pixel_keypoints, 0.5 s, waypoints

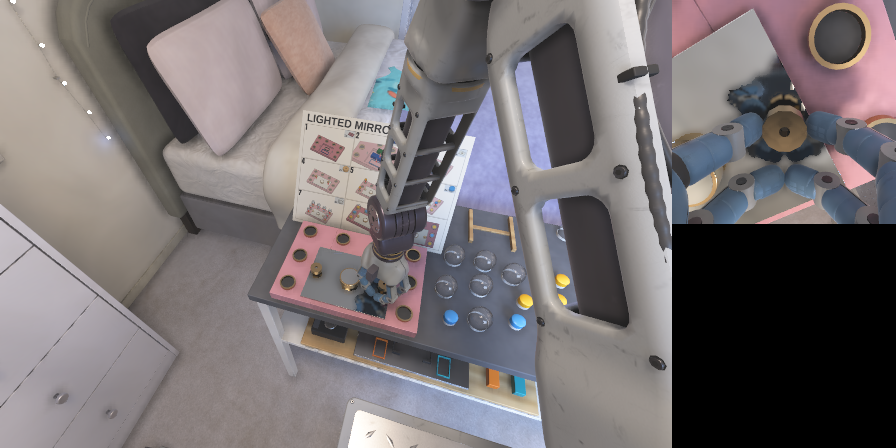R 98 146 688, 0 65 76, 73 52 -44, 26, tips 18 -20 147, 18 22 147, -18 7 142, -18 -8 142. Base. Camera 672, 0 -64 -76

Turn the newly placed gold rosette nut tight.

R560553491541603468561590517t500497500i500502500m500514503r500486503 B500500500
